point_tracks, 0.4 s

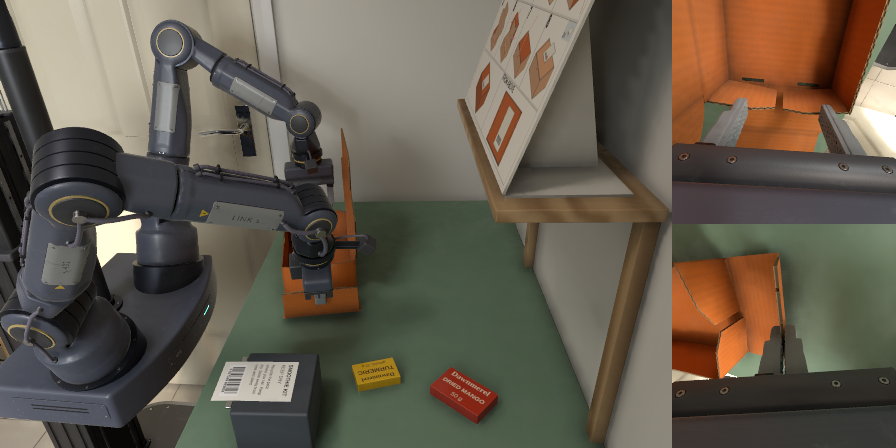R -28 132 911, 5 67 74, 8 74 -67, 2. L -55 -33 1195, 7 89 46, -100 9 -2, 75. Base. Camera 603, -7 -88 -46
0: (314.4, 254.1, 0.822)
1: (319.2, 289.8, 0.918)
2: (319.9, 299.9, 0.904)
10: (307.3, 162.3, 1.140)
11: (292.5, 211.1, 1.194)
12: (331.7, 207.5, 1.197)
base: (0.000, 0.000, 0.000)

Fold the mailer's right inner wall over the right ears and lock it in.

0: (311.6, 219.7, 0.842)
1: (317.3, 267.7, 0.923)
2: (317.8, 275.1, 0.907)
10: (307.3, 166.8, 1.145)
11: (292.0, 215.2, 1.198)
12: (331.7, 211.8, 1.201)
